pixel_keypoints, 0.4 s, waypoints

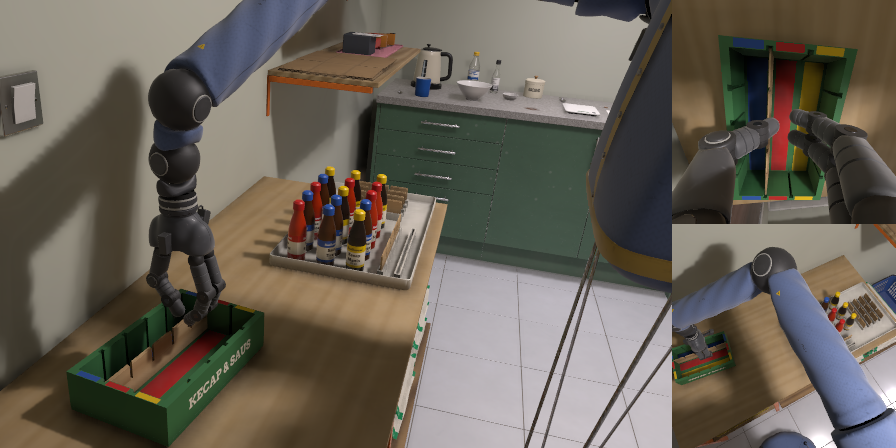R -255 143 1022, -3 93 38, 93 16 -33, 12, tips 0 -18 176, 15 16 178, -15 16 178. Base. Camera 663, 7 -92 -39

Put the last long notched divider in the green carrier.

R429501581419587578437593579t500500500i500500499m500500499 B500500500
